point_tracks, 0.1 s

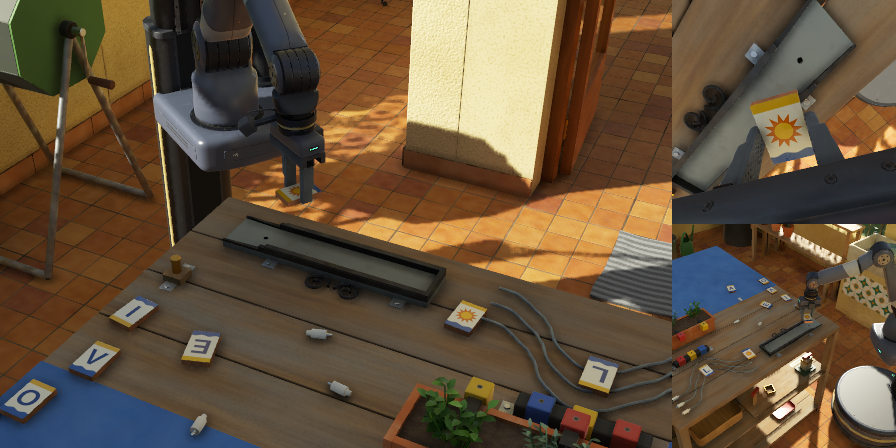R -66 -61 1607, 0 84 55, -54 -46 71, 44. Base. Camera 962, 0 -83 -56
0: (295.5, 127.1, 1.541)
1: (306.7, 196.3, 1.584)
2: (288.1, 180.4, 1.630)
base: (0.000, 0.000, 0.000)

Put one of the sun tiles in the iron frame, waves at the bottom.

0: (295.7, 126.9, 1.542)
1: (306.0, 195.3, 1.587)
2: (289.0, 180.8, 1.628)
base: (-0.009, -0.056, 0.084)
